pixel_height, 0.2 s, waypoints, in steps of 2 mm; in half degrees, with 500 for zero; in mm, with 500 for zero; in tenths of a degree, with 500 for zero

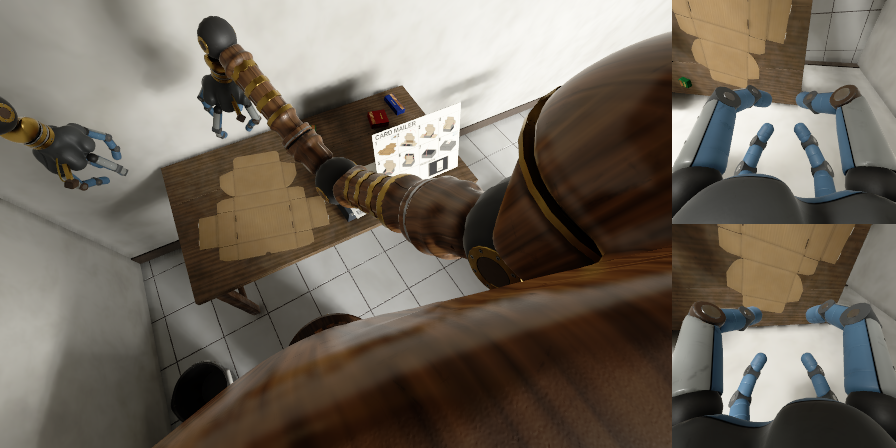R -327 674 669, -23 97 11, -93 -25 28, 90, tips 0 -55 179, 55 0 179, 0 55 179, -55 0 179. L -654 678 489, 5 97 25, -32 26 -91, 54, tips 0 37 179, 37 0 179, 0 -37 179, -37 0 179. Base. Camera 1921, 0 91 42, 100 0 0

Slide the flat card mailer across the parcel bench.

R231119623500500500501i500500500m500500500r500500500 L108166621500500500501t500500500i500500500m500500500r500500500 B497505484
